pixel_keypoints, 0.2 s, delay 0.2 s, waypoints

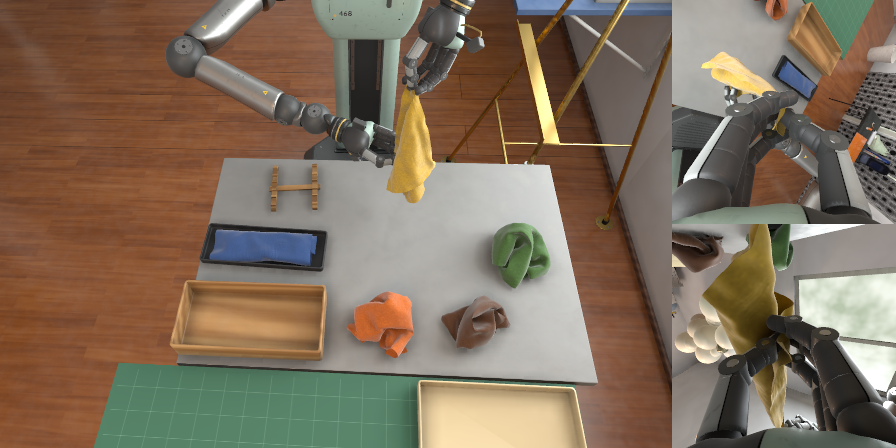R 154 -159 1180, 88 43 -21, 48 -75 46, 0, tips 0 -6 145, 23 -8 142, 0 8 149, -23 -4 143. L 154 -276 973, -39 78 49, -79 0 -62, 0, tips 0 4 144, 23 5 143, 0 -11 150, -23 3 143. Base. Camera 1870, -4 -54 -84

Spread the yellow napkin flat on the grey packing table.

R517366497560401500563393500t500515492i500500500m500484493r500500500 L610200501576288501583290501t500487493i500500500m500518493r500500500 B500500500
